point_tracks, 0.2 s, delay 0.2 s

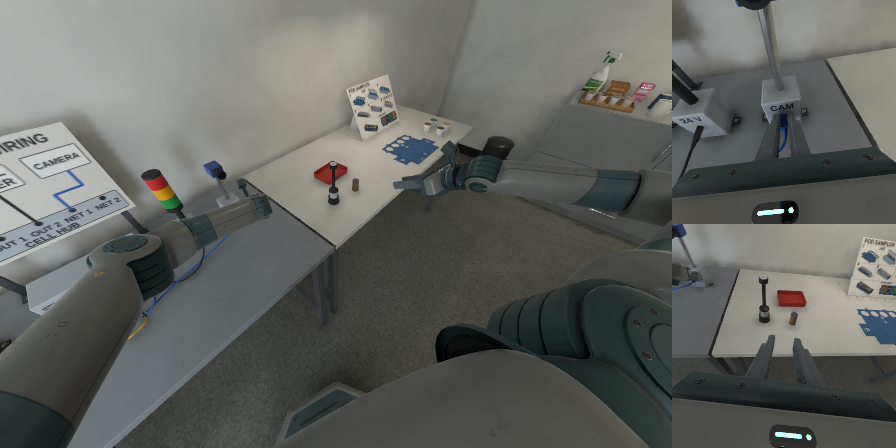R 223 -140 760, -51 -8 86, 78 -46 42, 34. L -394 -56 894, -60 -2 80, 67 -54 50, 15. Base. Head -26 47. Camera 680, 0 -68 -73
0: (431.7, 178.6, 0.658)
1: (395.3, 184.8, 0.749)
2: (405.8, 178.8, 0.772)
10: (244.9, 207.8, 0.798)
11: (240.3, 206.8, 0.903)
12: (232.5, 211.2, 0.885)
base: (0.000, 0.000, 0.000)
head: (-0.460, 0.820)

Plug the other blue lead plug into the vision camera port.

0: (431.7, 178.6, 0.658)
1: (395.2, 184.8, 0.749)
2: (405.8, 178.8, 0.772)
10: (244.6, 207.8, 0.798)
11: (241.8, 205.7, 0.907)
12: (230.2, 212.3, 0.881)
